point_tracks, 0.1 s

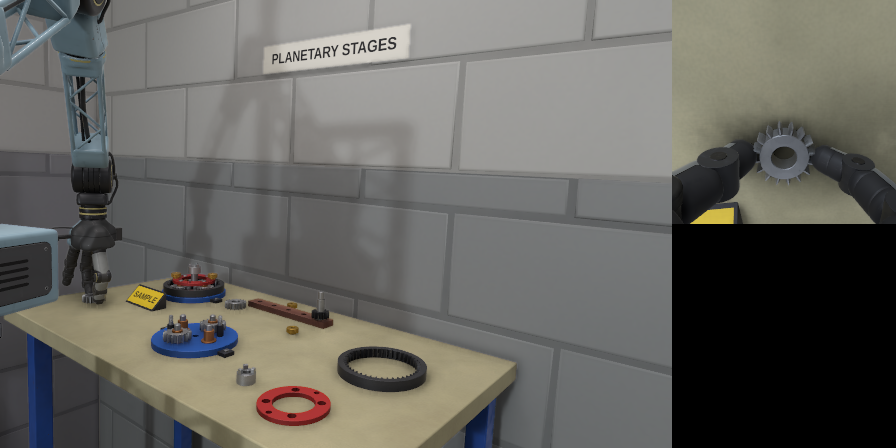R -584 162 1197, -5 99 12, -67 -13 73, 42, tips 0 -34 175, 30 115 165, 0 32 177, -30 115 165. Base. Camera 348, 5 -99 -11
0: (92.5, 240.9, 1.182)
1: (97.2, 293.0, 1.175)
2: (88.9, 287.2, 1.220)
3: (0.000, -0.034, 0.175)
4: (0.030, 0.115, 0.165)
5: (0.000, 0.032, 0.177)
6: (-0.030, 0.115, 0.165)
base: (0.000, 0.000, 0.000)

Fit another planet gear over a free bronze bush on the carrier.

0: (95.4, 234.2, 1.172)
1: (99.2, 285.9, 1.169)
2: (92.7, 281.7, 1.204)
3: (0.000, -0.015, 0.170)
4: (0.030, 0.107, 0.170)
5: (0.000, 0.004, 0.168)
6: (-0.030, 0.107, 0.170)
